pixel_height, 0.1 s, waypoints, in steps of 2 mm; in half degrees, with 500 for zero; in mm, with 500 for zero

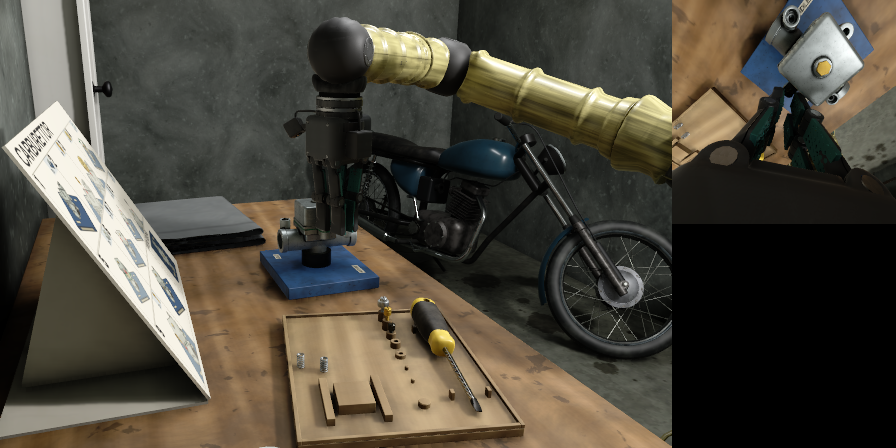R 4 236 825, -1 100 0, 70 1 71, 12. Camera 1164, 0 28 96, 100 -1 0

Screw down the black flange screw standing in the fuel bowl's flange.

R336218464500500500500
